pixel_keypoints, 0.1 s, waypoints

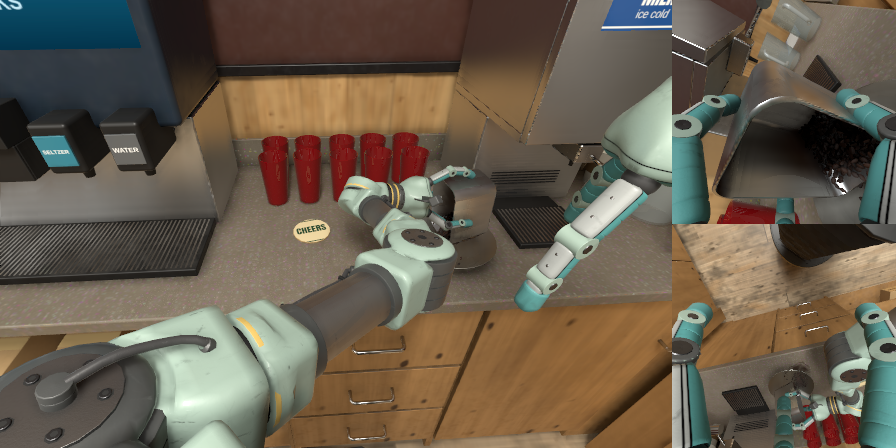R 223 37 269, 0 79 61, -75 -40 53, 142, tips 0 -82 147, 71 41 147, -71 41 147. L 278 -62 759, 96 -4 26, 13 93 -33, 105, tips 0 64 146, 46 -28 147, -57 -30 147. Camera 1467, 0 -79 -61

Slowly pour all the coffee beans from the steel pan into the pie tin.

R868349498888651499672505499 L575459496629491499617425493t498472499i485511498m535532493
